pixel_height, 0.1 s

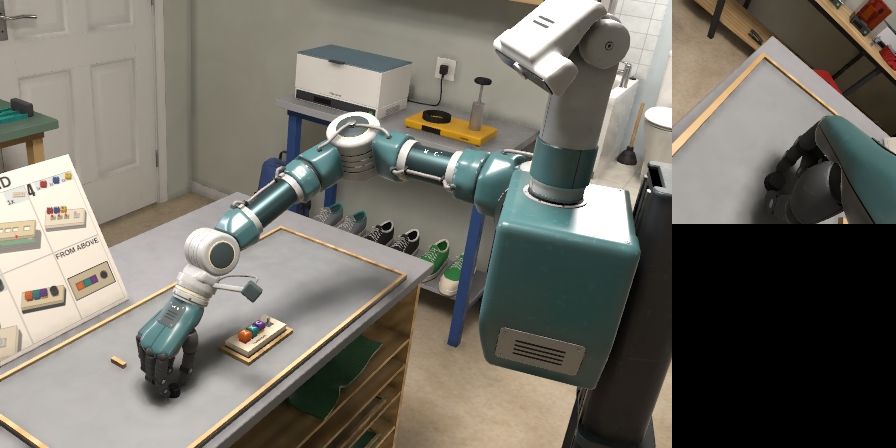R -199 734 887, 0 100 -2, -55 -1 -83, 12, tips 15 26 125, 15 62 126, 6 43 74, -10 40 66, -21 39 60. Base. Camera 762, 4 43 90, 100 -8 0

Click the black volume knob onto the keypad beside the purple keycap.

R172385025500500500488t500505500i501493500m500500499r500500500l500500500 B500500500
